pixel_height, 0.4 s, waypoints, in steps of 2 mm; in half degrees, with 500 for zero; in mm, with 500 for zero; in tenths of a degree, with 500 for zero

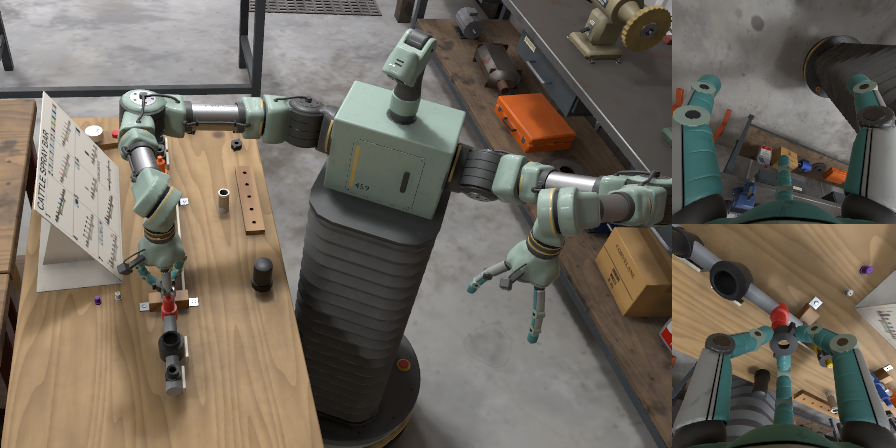R -225 1123 910, -1 100 0, -36 -1 93, 28, tips 0 -22 146, 19 11 146, -19 11 146. L 463 940 785, 0 100 0, -95 0 30, 142, tips 0 82 147, 71 -41 147, -71 -41 147. Base. Camera 2154, 9 70 71, 99 -13 0

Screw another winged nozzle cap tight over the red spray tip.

R167285510501499499486t500510496i487493494m513493494 L514300607 B500500500
